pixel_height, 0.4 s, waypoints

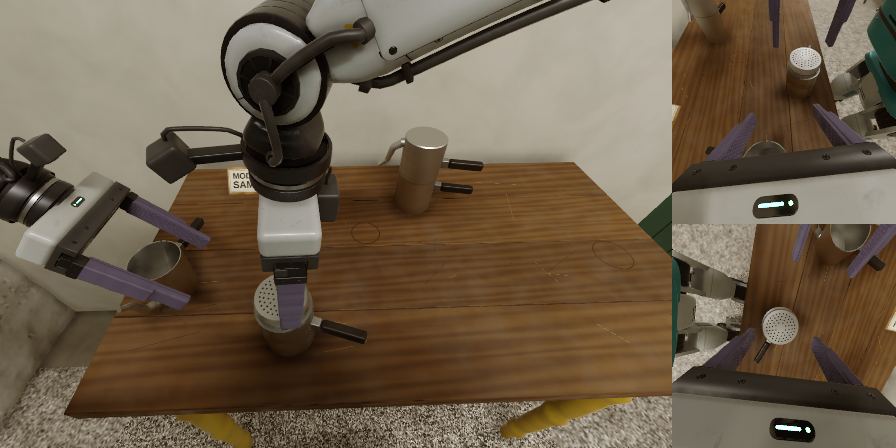R -60 319 209, -11 99 5, -13 -6 99, 106. L -216 358 250, 71 71 -2, 10 -12 -99, 106. Base. Camera 467, 0 73 69, 100 0 0

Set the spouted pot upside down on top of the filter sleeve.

R307253175523481544500 L165253118489479550500 B500500500
